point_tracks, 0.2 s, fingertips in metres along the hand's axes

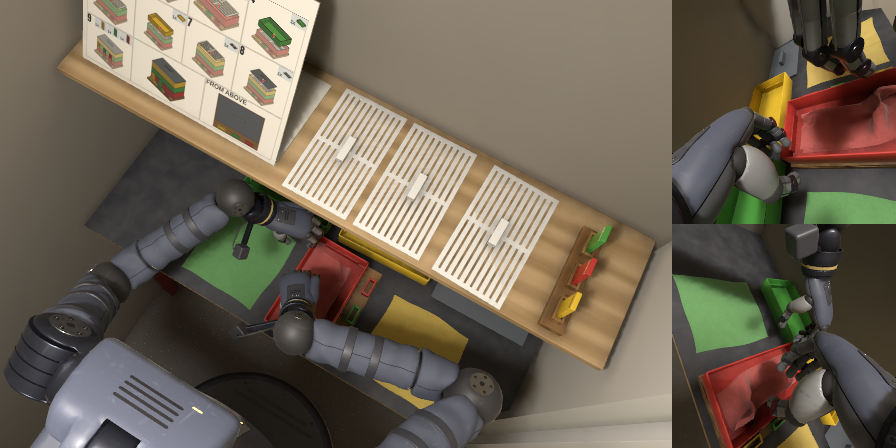R -80 158 1233, 7 36 93, -10 -92 37, 33, tips 15 23 124, 21 71 126, 4 71 125, -12 72 122, -27 74 109. L -83 39 1341, 5 36 93, -100 -5 7, 34, tips 15 -22 124, 21 -72 125, 4 -72 125, -13 -72 122, -28 -74 110. Base. Camera 2115, 3 -35 -94
0: (287.2, 284.7, 1.122)
1: (296.6, 313.2, 1.223)
2: (294.7, 287.9, 1.243)
3 thumb: (0.015, 0.023, 0.124)
4 index: (0.021, 0.071, 0.126)
5 middle: (0.004, 0.071, 0.125)
6 ring: (-0.012, 0.072, 0.122)
7 little: (-0.027, 0.074, 0.109)
10: (291.5, 220.9, 1.229)
11: (285.5, 239.9, 1.343)
12: (309.7, 241.2, 1.339)
13 thumb: (0.015, -0.022, 0.124)
14 index: (0.021, -0.072, 0.125)
15 middle: (0.004, -0.072, 0.125)
16 ring: (-0.013, -0.072, 0.122)
17 little: (-0.028, -0.074, 0.110)
base: (0.000, 0.000, 0.000)

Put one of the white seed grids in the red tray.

0: (283.9, 280.8, 1.094)
1: (292.5, 309.2, 1.198)
2: (288.0, 283.5, 1.216)
3 thumb: (0.015, 0.022, 0.124)
4 index: (0.021, 0.071, 0.125)
10: (283.9, 215.1, 1.232)
11: (277.7, 235.4, 1.345)
12: (302.1, 233.6, 1.345)
17 little: (-0.028, -0.074, 0.109)
